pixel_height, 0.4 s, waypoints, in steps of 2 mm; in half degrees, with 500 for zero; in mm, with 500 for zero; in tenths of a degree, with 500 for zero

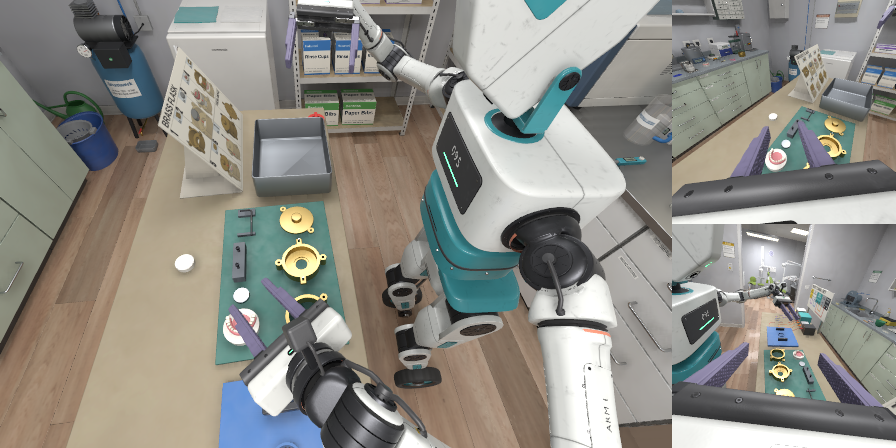R -22 328 691, -6 33 -94, -100 -1 6, 128. L -110 461 192, -58 46 67, 71 -12 69, 51. Base. Camera 1615, 3 80 60, 100 -4 0

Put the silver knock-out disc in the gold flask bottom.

R319062643 L240288543482462470500 B500500500
